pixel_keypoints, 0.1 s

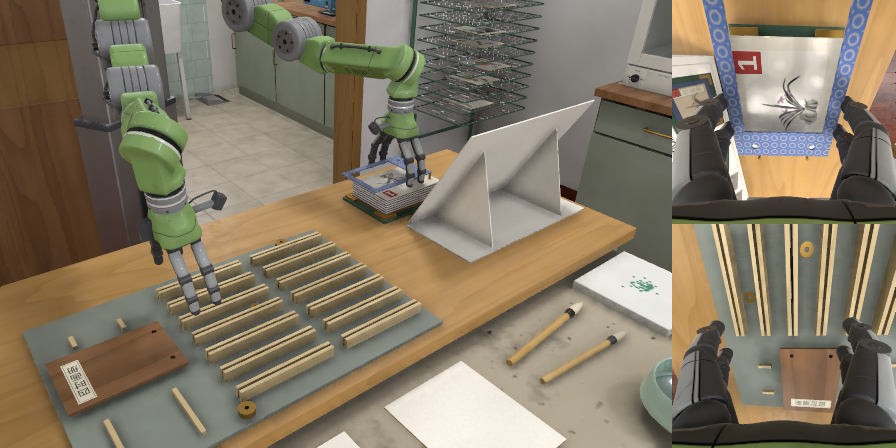R -250 88 960, 2 80 60, 59 48 -65, 126, tips 19 -74 147, 18 74 146, -18 74 146, -18 -74 147. L 145 -131 1396, -2 87 49, -60 -40 69, 119, tips 19 68 148, 18 -67 147, -18 -67 147, -18 68 147. Base. Camera 651, 2 -87 -49

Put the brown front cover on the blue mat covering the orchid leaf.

R311517456308577455343648446t500500500i500500500m500500500r500500500 L562347500542405496576431504t500482503i500528504m500528504r500471504 B500500500
